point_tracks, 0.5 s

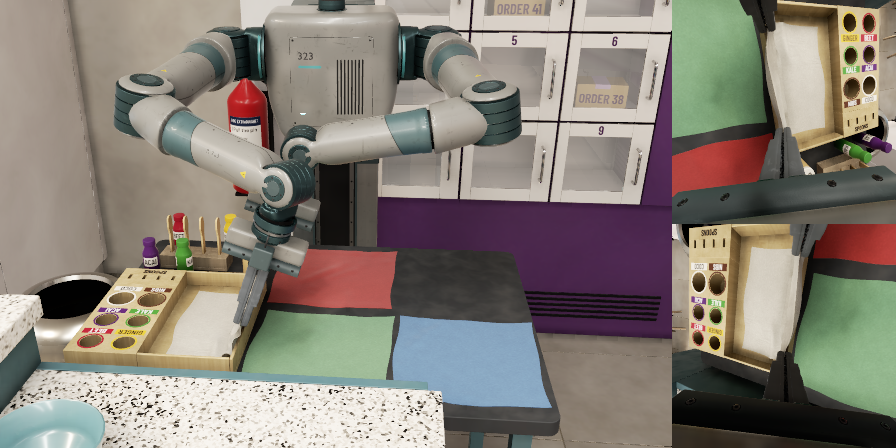R -159 157 1213, -32 85 42, 94 33 5, 2. L -143 85 1370, -32 85 42, -94 -33 -5, 2. Base. Camera 731, -1 -91 -41
0: (261.3, 256.7, 1.162)
1: (235.8, 312.8, 1.212)
2: (247.9, 316.9, 1.213)
10: (278.6, 214.0, 1.319)
11: (255.2, 265.3, 1.369)
12: (266.0, 269.0, 1.371)
base: (0.000, 0.000, 0.000)

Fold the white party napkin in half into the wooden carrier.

0: (244.0, 249.8, 1.162)
1: (225.4, 308.7, 1.212)
2: (236.7, 311.7, 1.212)
10: (263.7, 208.2, 1.318)
11: (246.3, 261.8, 1.368)
12: (256.4, 264.5, 1.369)
